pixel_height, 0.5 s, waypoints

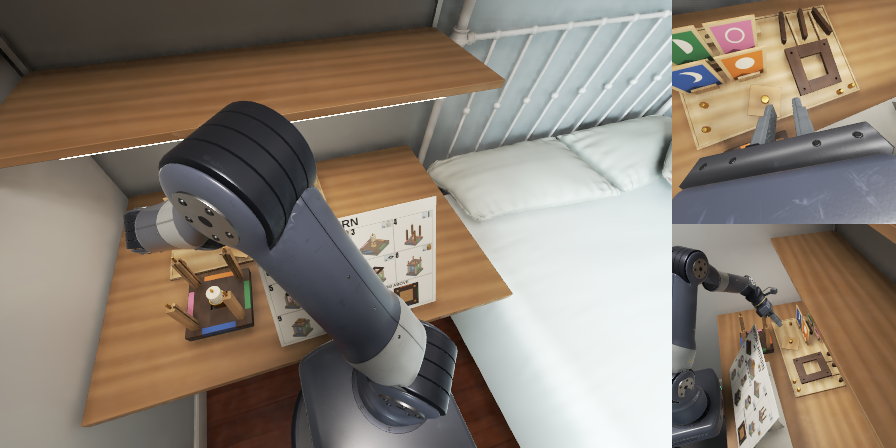R -272 553 409, 17 78 61, 94 -32 15, 25. Base. Camera 735, 0 80 60, 100 0 0

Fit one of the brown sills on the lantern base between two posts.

R266199104457500480500 B500500500
